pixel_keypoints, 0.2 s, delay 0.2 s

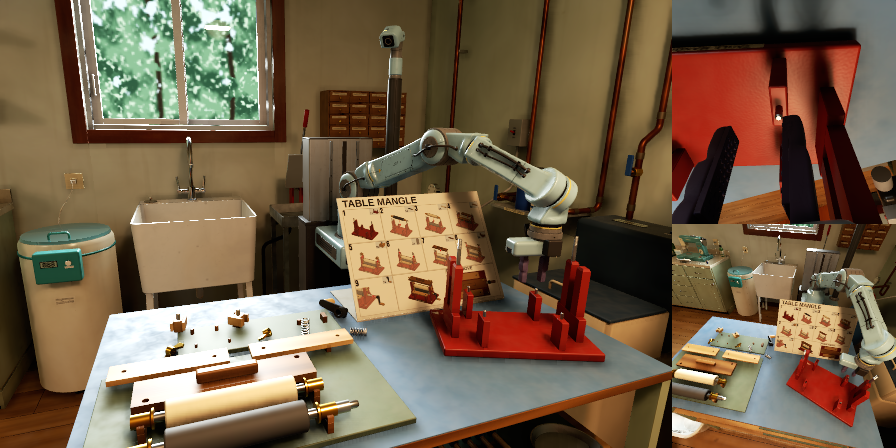R 457 117 965, -2 97 24, 99 -1 12, 33. Base. Camera 454, 1 -97 -23

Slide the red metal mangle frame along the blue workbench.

R709500498690576503714577494 B500500500
